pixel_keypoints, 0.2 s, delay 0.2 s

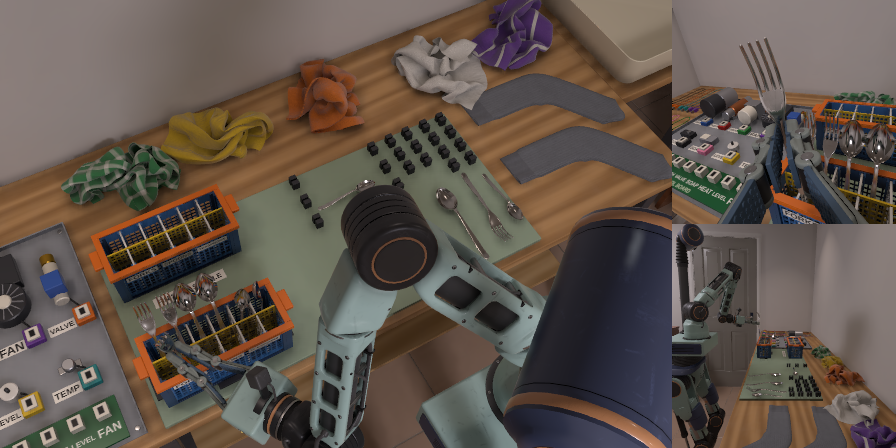R -236 205 1094, -83 -36 43, 51 -79 33, 6. Base. Camera 2134, 2 -51 -86

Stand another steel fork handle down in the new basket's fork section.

R390743519324704511331687509 B500500500
